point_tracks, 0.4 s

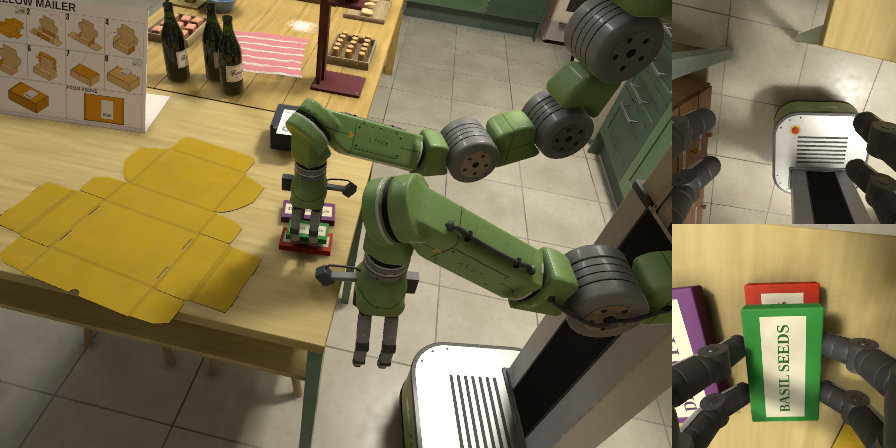R -61 10 1000, -8 71 70, -10 69 -71, 44, tips 18 -30 147, 18 30 147, -18 30 146, -18 -30 146. L 52 162 735, -9 71 70, 3 -70 71, 90, tips 18 53 147, 18 -53 147, -18 -53 147, -18 53 147. Base. Camera 1538, 9 -71 -70
0: (308.6, 183.8, 0.916)
1: (308.1, 217.1, 1.023)
2: (303.8, 238.5, 0.977)
3: (0.018, -0.030, 0.147)
4: (0.018, 0.030, 0.147)
5: (-0.018, 0.030, 0.146)
6: (-0.018, -0.030, 0.146)
10: (380.7, 278.8, 0.651)
11: (368.0, 298.7, 0.774)
12: (369.6, 360.1, 0.696)
13: (0.018, 0.053, 0.147)
14: (0.018, -0.053, 0.147)
15: (-0.018, -0.053, 0.147)
16: (-0.018, 0.053, 0.147)
base: (0.000, 0.000, 0.000)

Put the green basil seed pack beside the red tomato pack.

0: (308.8, 188.5, 0.925)
1: (307.8, 223.4, 1.027)
2: (304.5, 240.0, 0.991)
3: (0.018, -0.018, 0.144)
4: (0.018, 0.013, 0.143)
5: (-0.018, 0.014, 0.142)
6: (-0.018, -0.013, 0.142)
10: (380.9, 278.6, 0.651)
11: (368.1, 298.6, 0.775)
12: (369.7, 359.9, 0.696)
16: (-0.018, 0.054, 0.147)
